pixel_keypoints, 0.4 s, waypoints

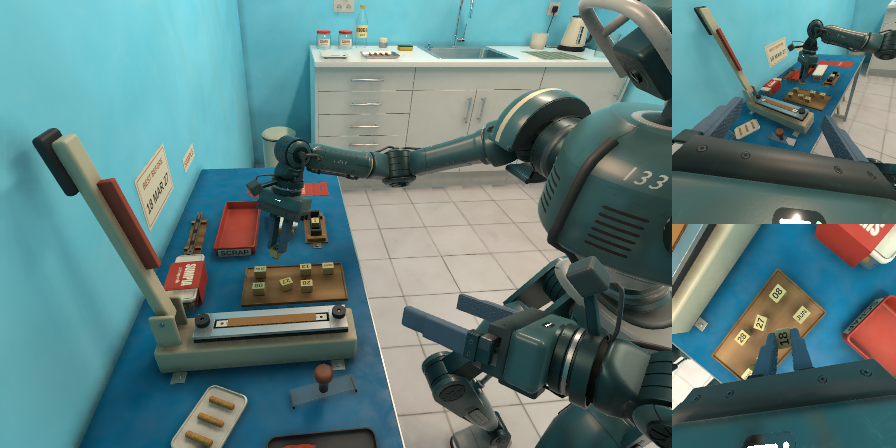R -130 47 836, -19 94 26, -86 -29 42, 19. L 124 100 434, -69 -18 70, 71 2 71, 110. Camera 1333, 2 -83 -55

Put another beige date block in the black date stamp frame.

R461436504449511518445505515 L720694500
